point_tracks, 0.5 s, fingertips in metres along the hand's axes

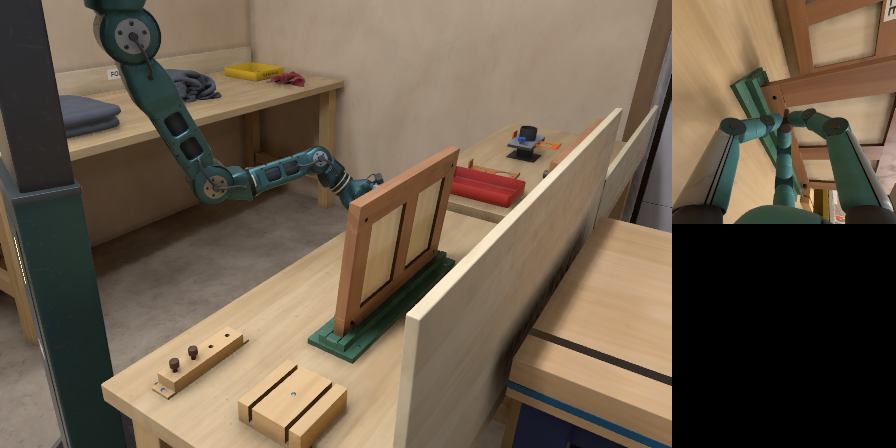R 140 -6 1316, 75 53 -40, -25 -34 -91, 9, tips 0 -11 151, 12 7 151, -11 6 152. Base. Camera 1422, 3 -90 -43
0: (355.4, 194.5, 1.364)
1: (394.8, 222.3, 1.329)
2: (393.0, 218.2, 1.303)
3 thumb: (0.000, -0.011, 0.151)
4 index: (0.012, 0.007, 0.151)
5 middle: (-0.011, 0.006, 0.152)
base: (0.000, 0.000, 0.000)

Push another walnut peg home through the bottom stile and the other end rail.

0: (363.2, 211.1, 1.365)
1: (403.4, 240.4, 1.339)
2: (400.9, 234.6, 1.297)
3 thumb: (0.000, 0.013, 0.135)
4 index: (-0.023, -0.010, 0.121)
5 middle: (0.025, -0.010, 0.121)
